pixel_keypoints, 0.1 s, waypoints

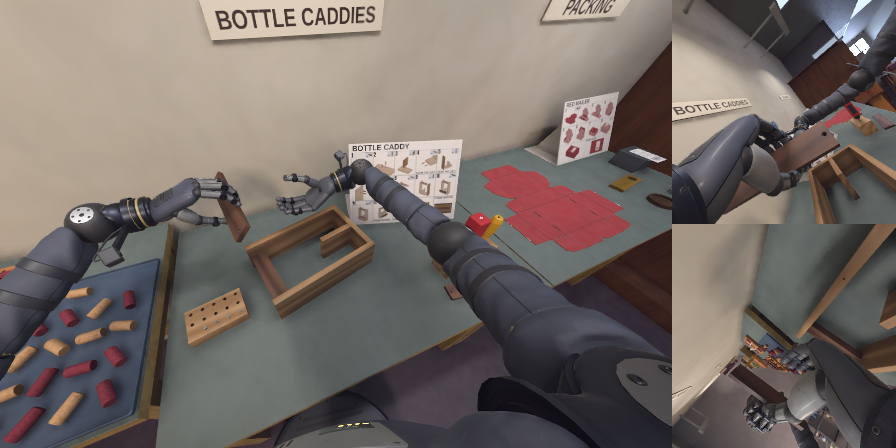R -142 -93 619, -87 -1 -50, -38 65 65, 67, tips 15 6 124, 21 88 126, 4 88 125, -13 89 121, -27 90 109. L -242 -29 508, 65 21 73, -59 75 31, 40, tips 15 -19 124, 21 -74 125, 4 -74 126, -12 -74 122, -28 -69 109. Base. Head -12 47. Camera 653, 0 -68 -73

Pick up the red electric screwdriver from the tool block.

R502442490464430515462461517t500500500i500500500m500500500r500500500l500501500 L303453432364499446376475473t500481496i499511498m499507498r500503499l500500500 B500500500 E502500
